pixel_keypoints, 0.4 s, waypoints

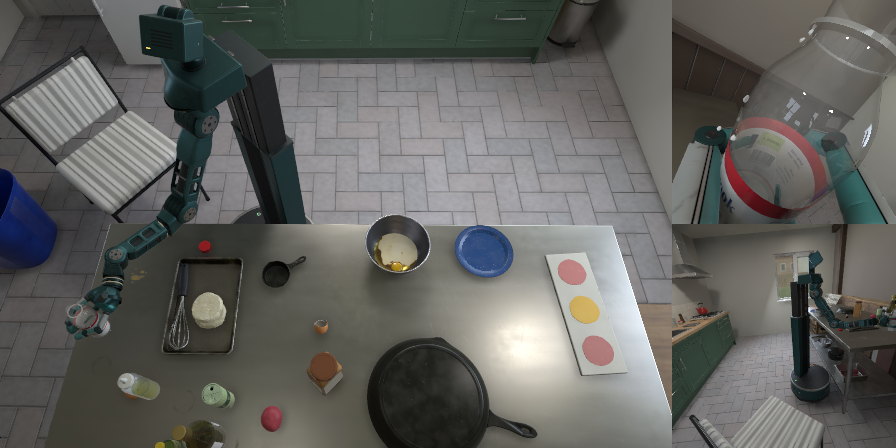R -771 313 1292, -57 72 -40, -82 -50 28, 8, tips 0 -25 148, 5 3 145, -5 3 146. Base. Camera 2306, -2 -48 -88

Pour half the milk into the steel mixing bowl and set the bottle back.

R264620531235670537229658540t500524489i474485477m527485477 B500500500
